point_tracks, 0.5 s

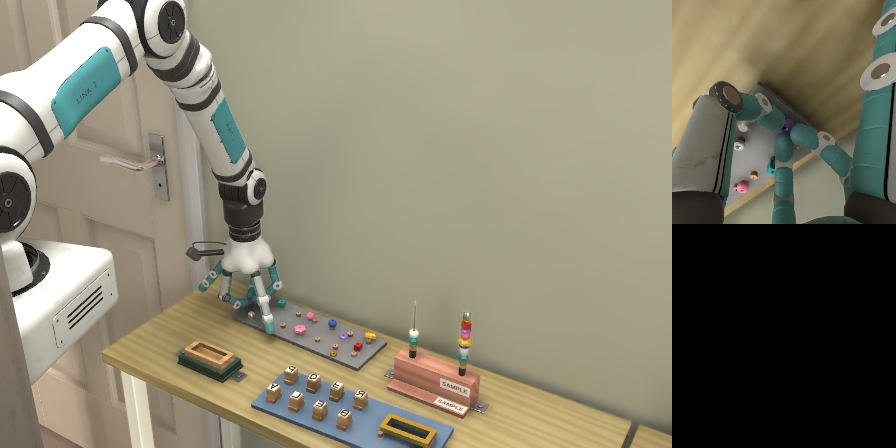R -169 155 1520, 0 90 44, 72 -31 62, 11, tips 0 -13 132, 105 -34 137, 8 11 132, -8 10 132, -103 -33 137. Base. Camera 832, 0 -90 -44
0: (245.0, 248.1, 1.466)
1: (242.0, 305.3, 1.510)
2: (254.3, 299.5, 1.529)
3: (0.000, -0.013, 0.132)
4: (0.105, -0.034, 0.137)
5: (0.008, 0.011, 0.132)
6: (-0.008, 0.010, 0.132)
7: (-0.103, -0.033, 0.137)
base: (0.000, 0.000, 0.000)

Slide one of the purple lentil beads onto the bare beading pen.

0: (273.5, 216.1, 1.390)
1: (269.4, 276.9, 1.435)
2: (281.6, 272.1, 1.451)
3: (0.000, -0.012, 0.131)
5: (0.007, 0.010, 0.131)
6: (-0.007, 0.009, 0.131)
7: (-0.100, -0.032, 0.140)
